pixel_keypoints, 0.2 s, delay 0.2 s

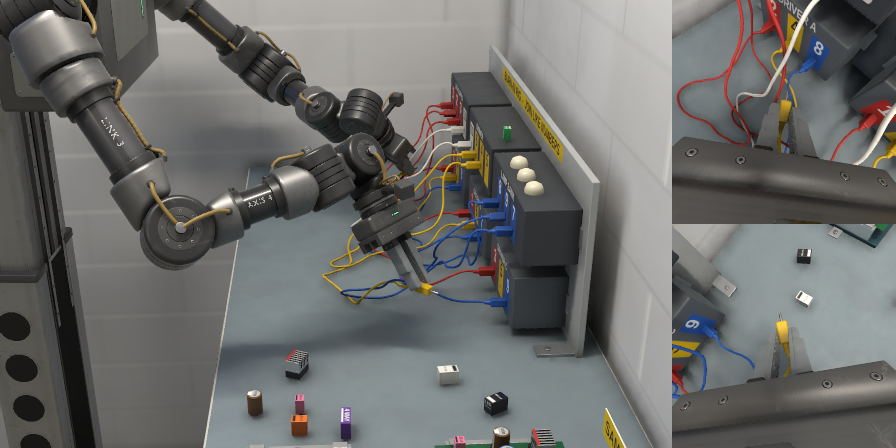R 127 86 1472, 47 88 -2, -64 32 -70, 13. L 145 -119 1977, 46 46 76, 64 42 -64, 13. Base. Camera 813, -2 -91 -41

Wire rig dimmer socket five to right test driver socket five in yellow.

R532472514573561525568570530 L540353467576412460570407458 B500500500
